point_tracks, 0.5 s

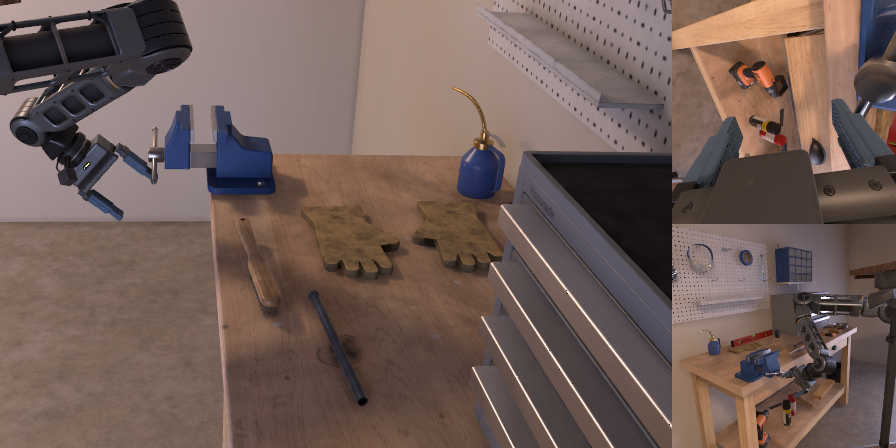R -387 -57 1665, 70 57 42, 69 -69 -22, 93. Camera 1571, 8 -89 -44
0: (81.3, 155.4, 1.614)
1: (114.4, 213.5, 1.677)
2: (152.2, 172.3, 1.652)

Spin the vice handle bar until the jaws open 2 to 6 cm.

0: (81.6, 105.6, 1.621)
1: (114.1, 165.8, 1.684)
2: (152.2, 124.3, 1.657)
